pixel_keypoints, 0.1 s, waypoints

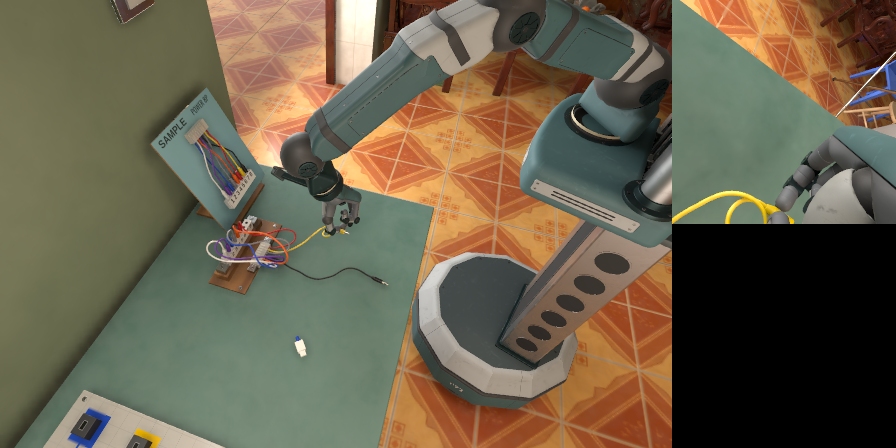R 12 18 821, -3 85 52, 72 -35 60, 0, tips 18 35 107, 19 54 109, 7 45 65. Base. Camera 704, 1 -62 -78

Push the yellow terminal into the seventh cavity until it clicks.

R511422498499504488506500490t500503498i501496498m500500500 B500500500
